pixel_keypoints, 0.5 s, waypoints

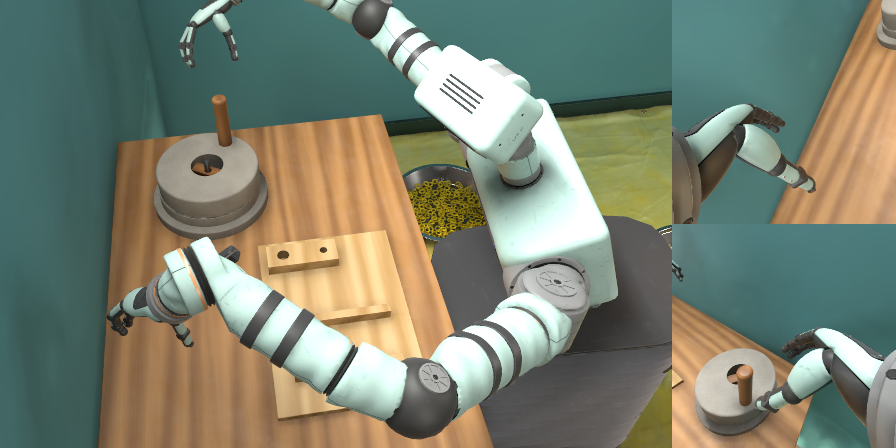R -235 -316 1317, 15 96 26, -94 21 -25, 70, tips 13 -2 105, 18 80 105, 4 80 105. L -247 149 949, 0 68 74, 96 21 -19, 80, tips 13 7 104, 18 -86 105, 3 -86 105. Base. Camera 1012, 0 -67 -74

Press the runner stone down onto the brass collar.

R378163507408257501366263511t500506500i500494500m500495500 L303579500353672500290647499t500499500i500500500m500500500 B500500501
